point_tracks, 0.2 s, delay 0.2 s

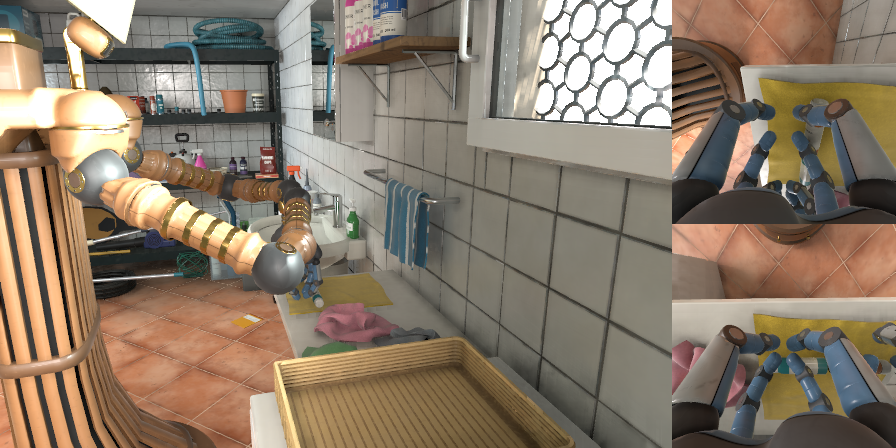R -105 209 1452, 2 97 25, 52 -22 83, 20, tips 0 -21 174, 19 0 173, 0 19 173, -18 0 173. L -143 171 1603, 1 97 25, 52 -22 83, 42, tips 0 31 179, 31 0 179, 0 -31 179, -31 0 179. Base. Camera 611, -1 -97 -25
0: (298.6, 254.4, 1.422)
1: (296.3, 294.6, 1.435)
2: (304.0, 290.0, 1.468)
3: (0.000, -0.021, 0.174)
4: (0.019, 0.000, 0.173)
5: (0.000, 0.019, 0.173)
6: (-0.018, 0.000, 0.173)
10: (290.5, 239.8, 1.573)
11: (297.3, 271.6, 1.629)
12: (286.3, 277.3, 1.577)
13: (0.000, 0.031, 0.179)
14: (0.031, 0.000, 0.179)
15: (0.000, -0.031, 0.179)
16: (-0.031, 0.000, 0.179)
base: (0.000, 0.000, 0.000)

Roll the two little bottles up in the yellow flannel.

0: (297.6, 260.5, 1.426)
1: (293.0, 301.8, 1.431)
2: (304.8, 294.7, 1.482)
3: (0.000, -0.031, 0.179)
4: (0.031, 0.000, 0.179)
5: (0.000, 0.030, 0.178)
6: (-0.031, 0.000, 0.179)
10: (289.6, 245.2, 1.578)
11: (296.3, 276.8, 1.633)
12: (285.3, 282.6, 1.582)
